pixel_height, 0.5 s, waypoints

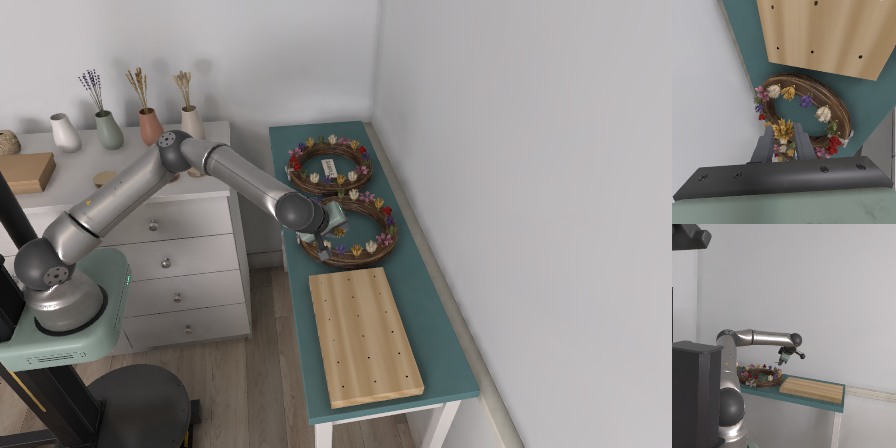R 25 771 837, 43 72 54, -81 57 -12, 26. Base. Camera 928, 2 67 74, 100 -2 0

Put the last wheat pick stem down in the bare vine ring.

R333207156463453458497 B500500500
